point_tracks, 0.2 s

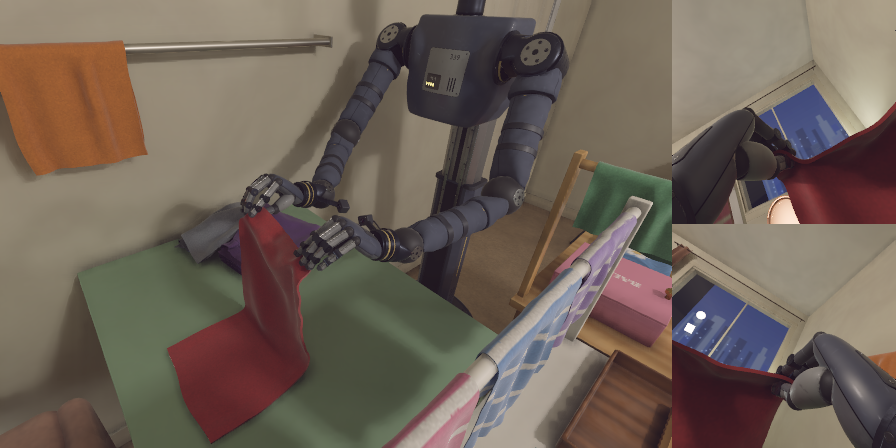R -171 -23 722, -62 63 -47, -21 -71 -67, 0, tips 16 39 125, 22 51 126, 2 47 125, -12 47 122, -28 49 110. L -54 55 603, -84 48 -24, 21 71 67, 0, tips 14 -43 125, 22 -53 126, 1 -50 127, -12 -47 122, -28 -49 109. Base. Camera 1441, 3 -85 -53
0: (291.8, 178.7, 0.778)
1: (254.0, 215.3, 0.728)
2: (250.5, 208.2, 0.715)
3: (0.016, 0.039, 0.125)
4: (0.022, 0.051, 0.126)
5: (0.002, 0.047, 0.125)
6: (-0.012, 0.047, 0.122)
7: (-0.028, 0.049, 0.110)
10: (361.2, 221.4, 0.632)
11: (305.4, 258.6, 0.609)
12: (302.2, 251.0, 0.596)
13: (0.014, -0.043, 0.125)
14: (0.022, -0.053, 0.126)
15: (0.001, -0.050, 0.127)
16: (-0.012, -0.047, 0.122)
17: (-0.028, -0.049, 0.109)
base: (0.000, 0.000, 0.000)

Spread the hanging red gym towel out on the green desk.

0: (291.2, 180.7, 0.770)
1: (253.2, 217.9, 0.720)
2: (249.6, 210.8, 0.706)
3: (0.021, 0.078, 0.103)
4: (0.018, 0.028, 0.114)
5: (0.005, 0.037, 0.120)
10: (361.6, 223.3, 0.625)
11: (305.6, 261.6, 0.601)
12: (302.4, 254.0, 0.588)
13: (0.021, -0.082, 0.103)
14: (0.019, -0.030, 0.115)
15: (0.005, -0.036, 0.119)
16: (-0.012, -0.048, 0.122)
base: (-0.007, 0.000, -0.008)
